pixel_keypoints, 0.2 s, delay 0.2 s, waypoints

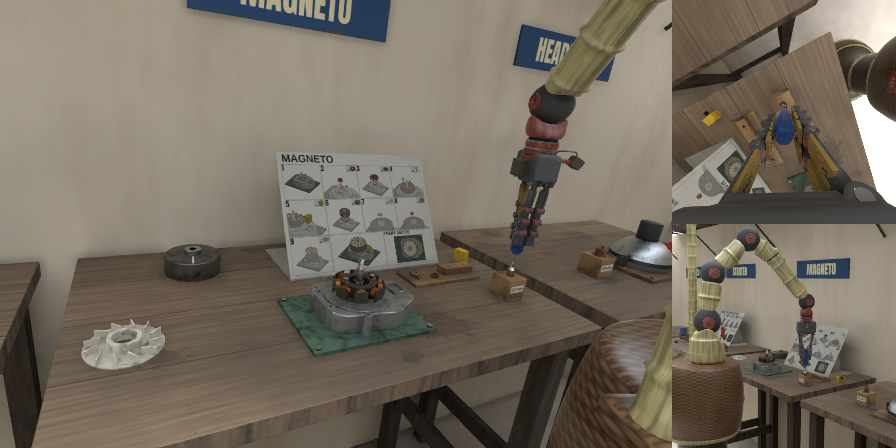R 407 22 904, -9 95 30, 5 31 -95, 24. Base. Camera 405, 10 -95 -30

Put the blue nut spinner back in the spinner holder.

R695434498675506509689520489 B500500500
